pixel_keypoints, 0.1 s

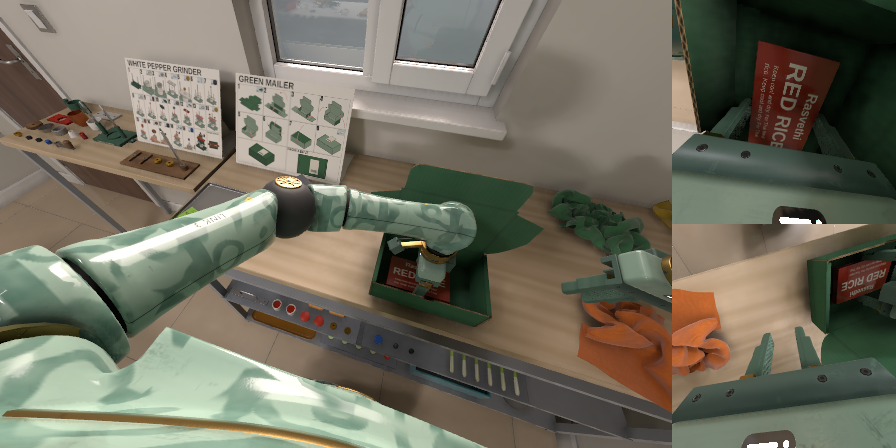R 443 123 421, -19 41 89, -92 -39 -2, 31. L 207 132 581, 1 62 78, 30 -75 59, 85. Base. Head 17 52. Camera 564, 0 -62 -78

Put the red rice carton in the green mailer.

R841580500 L596539503582553498579604507 B500500500 E499500
